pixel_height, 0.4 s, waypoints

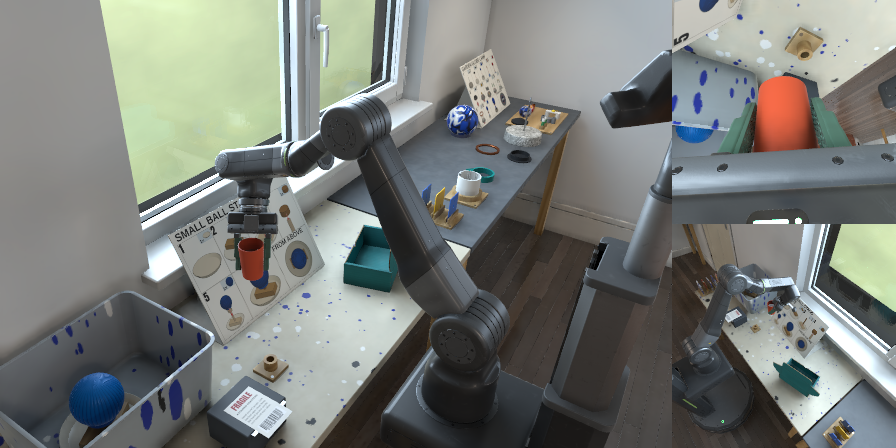R -174 758 1043, 1 82 -57, 100 0 1, 52. Base. Camera 976, 1 52 85, 100 -2 0

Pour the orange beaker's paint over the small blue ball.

R218272237500500500496 B500500500
